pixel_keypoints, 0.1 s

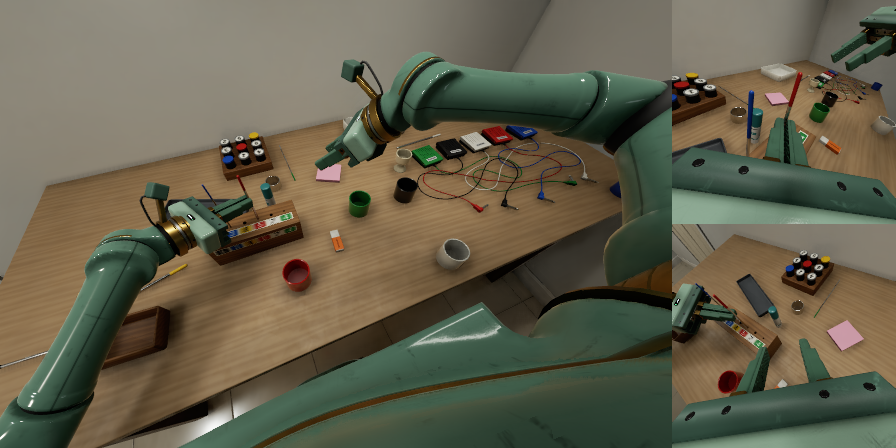R -17 -138 453, -66 18 73, 38 -76 53, 42. L -195 -45 478, 59 -48 65, 79 51 -35, 3. Base. Camera 1312, 0 -57 -82

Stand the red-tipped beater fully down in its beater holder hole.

R537353501 L351509499414474498403462506 B500500500
